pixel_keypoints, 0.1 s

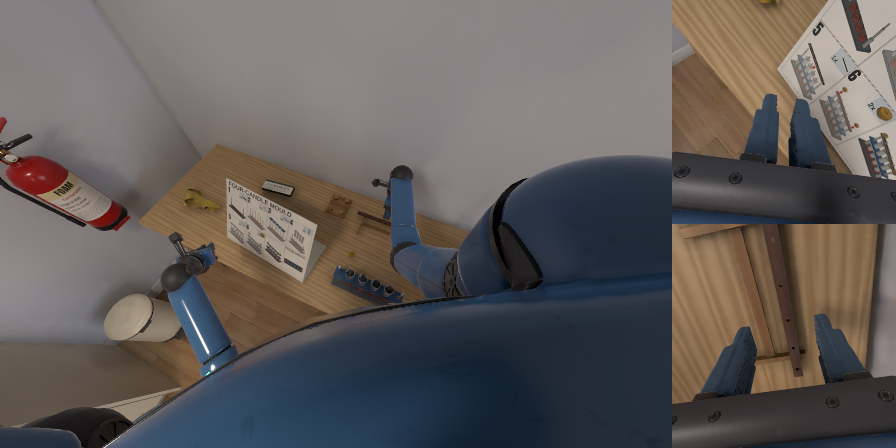R 231 -57 979, 1 50 87, 40 -80 45, 56. L -449 85 786, -21 -24 95, 96 -26 15, 16. Base. Camera 1739, 0 -49 -87

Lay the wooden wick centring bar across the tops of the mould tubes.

R556457513549489517553474507 L359555500 B500500500
